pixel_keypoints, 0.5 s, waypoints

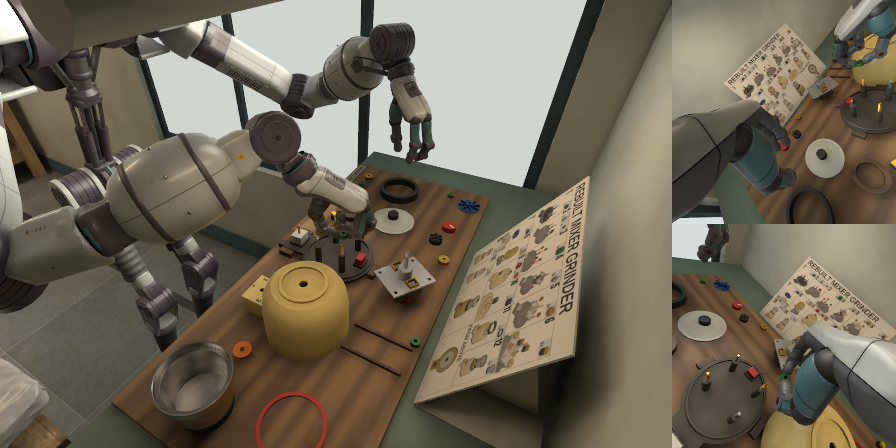R 15 29 750, 1 78 62, 99 9 -13, 3, tips 24 41 133, 27 73 135, 9 56 79. L 174 -183 929, 1 78 63, -50 -54 68, 41, tips 21 -27 153, 34 -88 154, 10 -89 154. Base. Camera 629, -2 -78 -62

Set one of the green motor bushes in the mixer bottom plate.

R506454542502525537510527538t500506498i501495498m500500500 L574318499560380502577397496t500500500i500500500m500499500 B500499500
